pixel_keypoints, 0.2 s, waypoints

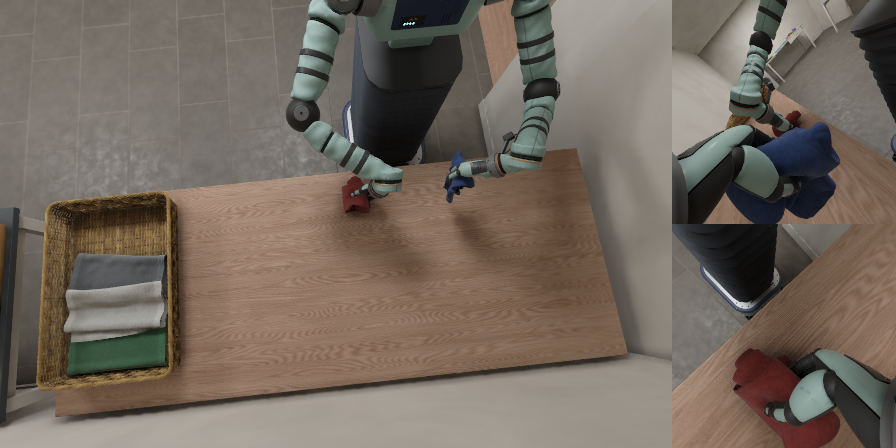R 67 -92 1184, -77 18 61, 63 12 77, 18, tips 13 24 105, 18 54 106, 3 53 106. L 357 -138 1063, -8 20 98, 99 -7 10, 13, tips 13 -26 104, 18 -51 105, 4 -53 105. Base. Camera 1186, -1 -20 -98

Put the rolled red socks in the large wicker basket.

R551442492517455498527458502t500496499i499507499m500507499 L639406500624428499617429501t501489497i499507498m500504498 B500500500
